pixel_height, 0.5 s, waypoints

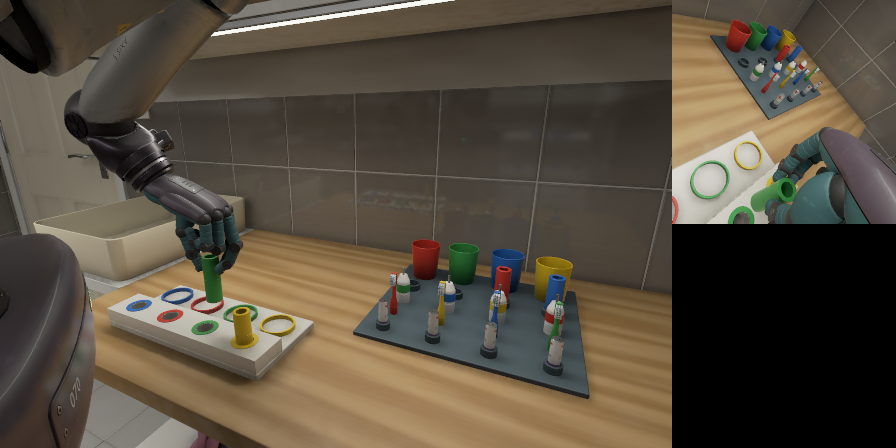R -187 212 517, 1 100 0, 100 -1 -5, 17, tips 16 30 124, 21 61 126, 5 61 125, -10 40 66, -21 39 59. Base. Camera 351, -1 29 96, 100 3 0

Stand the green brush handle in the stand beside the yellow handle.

R199278115500500500485t500507499i499497499m500497499r500500501l501500501 B500500500
